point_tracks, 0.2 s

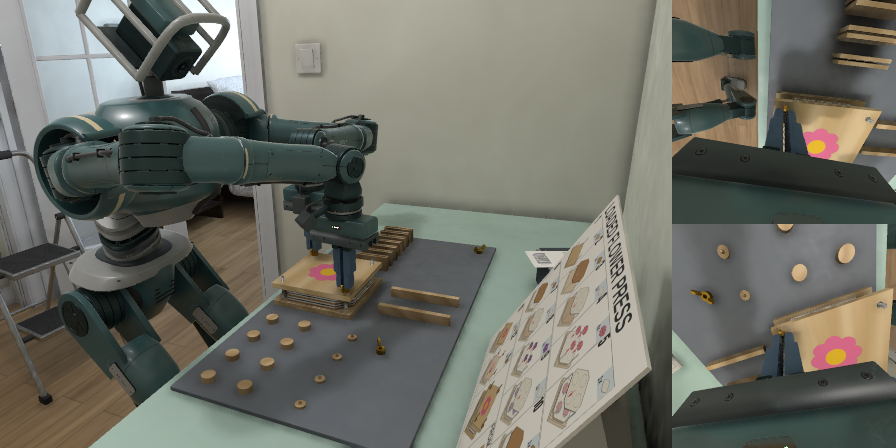R 16 99 901, 3 94 33, -85 -15 51, 5. L -46 41 1064, 4 94 33, 85 15 -51, 5. Base. Camera 1232, -4 -94 -33
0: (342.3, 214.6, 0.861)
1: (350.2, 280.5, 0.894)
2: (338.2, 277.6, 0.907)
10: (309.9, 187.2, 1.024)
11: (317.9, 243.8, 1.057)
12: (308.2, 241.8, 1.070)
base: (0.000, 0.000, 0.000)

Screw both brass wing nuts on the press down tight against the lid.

0: (342.8, 214.5, 0.862)
1: (353.7, 280.7, 0.893)
2: (335.8, 277.1, 0.909)
10: (309.5, 187.8, 1.024)
11: (320.0, 244.6, 1.055)
12: (305.3, 242.1, 1.072)
